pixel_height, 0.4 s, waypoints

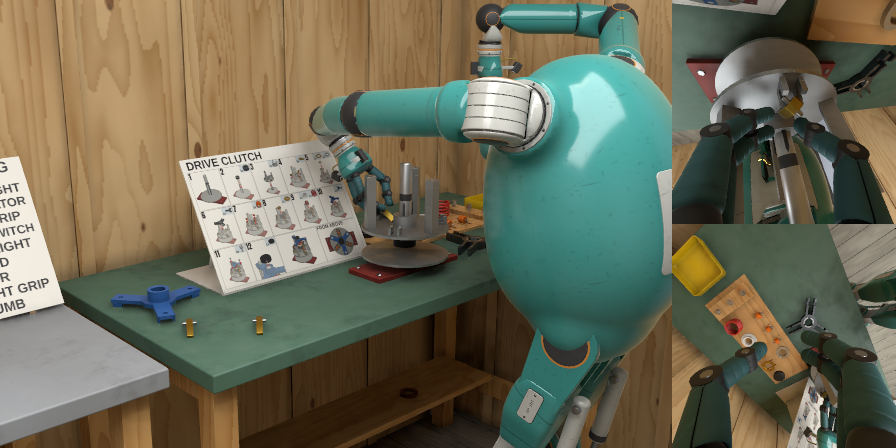R 376 292 2094, 1 100 0, 20 0 -98, 37, tips 0 -27 145, 12 26 147, -12 27 147. L 105 466 1883, 57 79 -24, 64 -24 73, 20, tips 0 19 145, 12 -18 146, -12 -18 147. Base. Camera 604, 0 26 96, 100 1 0

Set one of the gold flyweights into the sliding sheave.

R487114313501500501501t500500500i500500500m500500500 L385208127t500500500i500499500m500499500 B500500500
